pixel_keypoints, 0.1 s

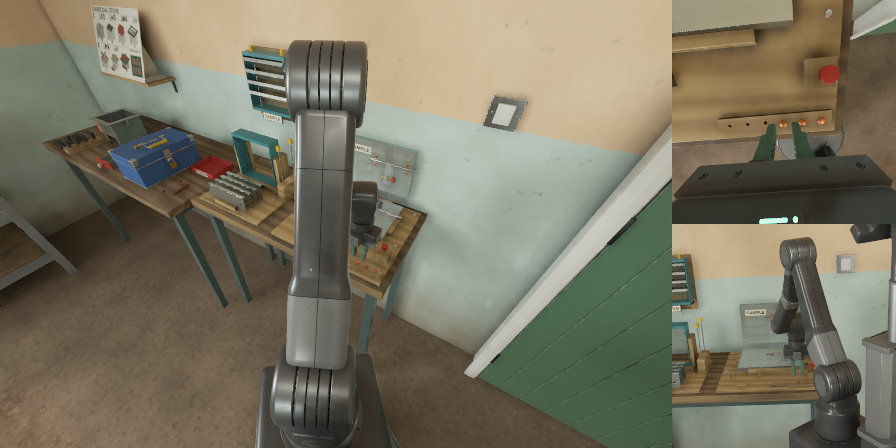R 72 93 850, 0 74 68, 85 36 -39, 22. Base. Camera 698, 0 -74 -68

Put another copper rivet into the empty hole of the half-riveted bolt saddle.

R524503504 B500500500
